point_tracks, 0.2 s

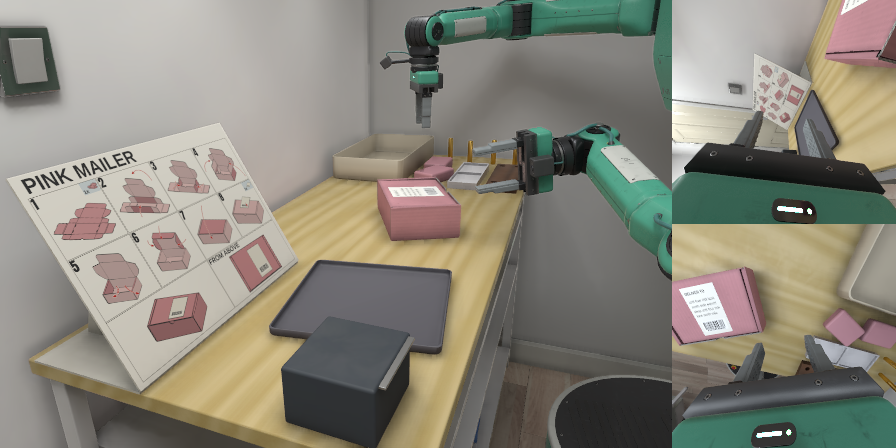R 217 -258 1285, 4 94 35, -6 -34 94, 60. L 264 -97 931, -98 17 3, 17 92 35, 60. Base. Camera 407, -4 -94 -34
0: (422.7, 69.8, 1.244)
1: (425.5, 122.3, 1.248)
2: (418.7, 117.4, 1.322)
10: (546.7, 157.9, 0.928)
11: (482.3, 190.4, 0.945)
12: (479.2, 148.0, 0.916)
base: (0.000, 0.000, 0.000)

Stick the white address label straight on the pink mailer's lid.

done
